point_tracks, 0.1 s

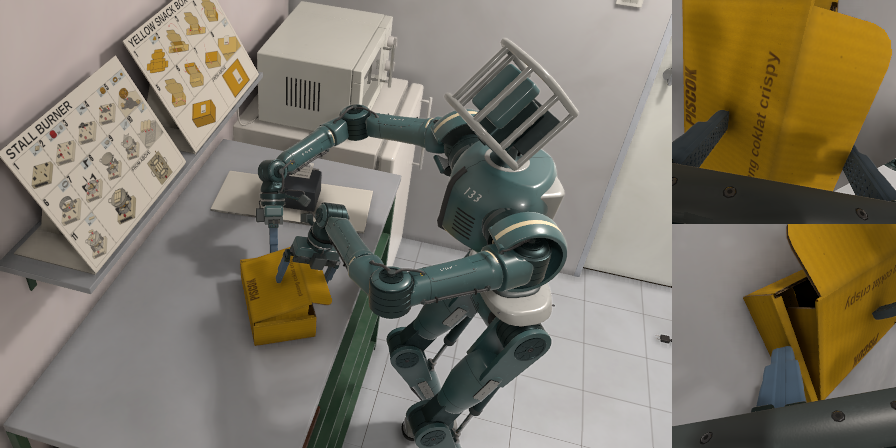R -164 71 1825, 1 100 8, 12 8 -99, 0. L -84 139 1730, -36 75 55, 91 14 40, 110. Base. Camera 1308, 5 -76 -64
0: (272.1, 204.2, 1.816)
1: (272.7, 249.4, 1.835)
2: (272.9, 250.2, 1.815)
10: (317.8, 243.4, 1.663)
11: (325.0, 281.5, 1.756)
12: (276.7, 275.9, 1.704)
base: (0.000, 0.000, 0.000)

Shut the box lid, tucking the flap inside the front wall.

0: (269.3, 201.8, 1.806)
1: (272.7, 247.0, 1.827)
2: (273.5, 247.9, 1.807)
10: (313.7, 246.7, 1.668)
11: (327.0, 283.0, 1.761)
12: (277.3, 281.5, 1.719)
